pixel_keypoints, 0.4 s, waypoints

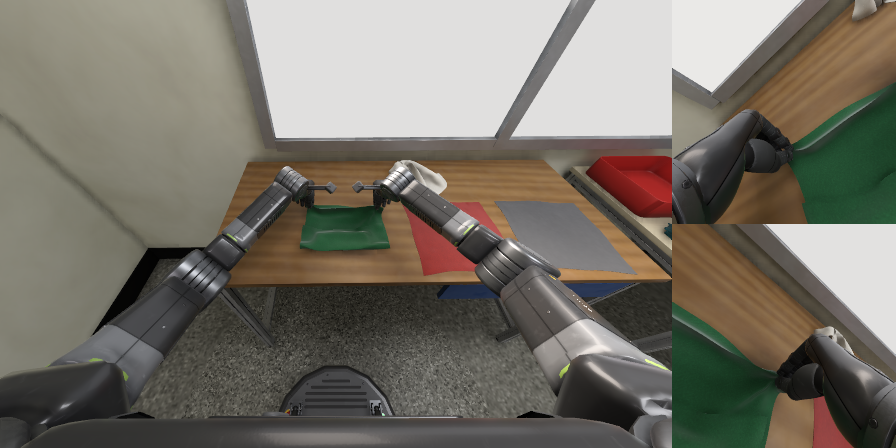R 144 -68 800, 0 60 80, -1 -80 60, 0, tips 14 40 124, 17 52 126, 4 50 125, -12 47 122, -28 49 110. L -93 -69 800, 1 60 80, -6 80 -60, 0, tips 15 -43 124, 21 -53 126, 2 -49 126, -12 -47 122, -28 -49 109. Base. Head 0 49. Camera 1445, 0 -65 -76

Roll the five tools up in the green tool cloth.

R548433442541472460541465458t505526489i502484494m501493496r500501500l500501500 L467433442471473456473463461t502474487i499518493m503508495r500499500l500500500 B500500500
